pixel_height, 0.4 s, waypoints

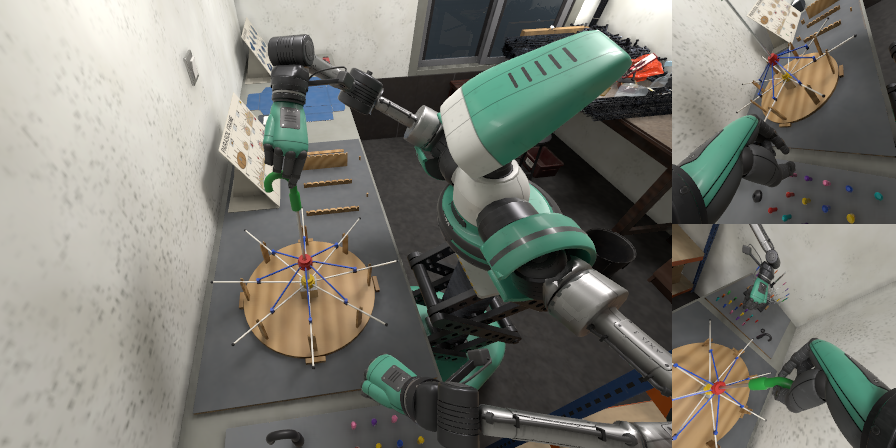R -96 385 487, -22 97 -2, 14 1 -99, 4, tips 15 33 124, 16 58 125, 7 45 63, -10 43 56, -22 42 51. L 85 653 184, 0 100 0, 67 0 -74, 4, tips 15 -33 125, 15 -61 126, 7 -44 74, -10 -40 66, -21 -39 60. Base. Camera 826, -1 73 69, 100 2 0

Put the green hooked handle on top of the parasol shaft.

R291179436500500500496t502513496i502487496m500500500r500499500l500500500 L387387173500500500499t500500500i500500500m500500499r500500500l500500500 B500500500
